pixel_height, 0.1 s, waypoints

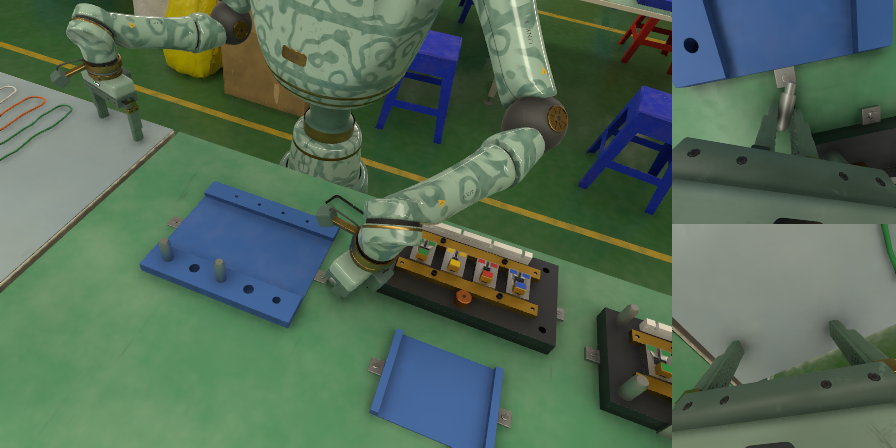R -411 630 851, 0 100 0, -80 0 60, 110. L 82 627 449, -18 96 19, 70 0 71, 17. Base. Camera 644, 8 73 68, 99 -11 0

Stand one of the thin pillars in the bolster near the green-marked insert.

R119122013 L346274047489506498483 B500500500
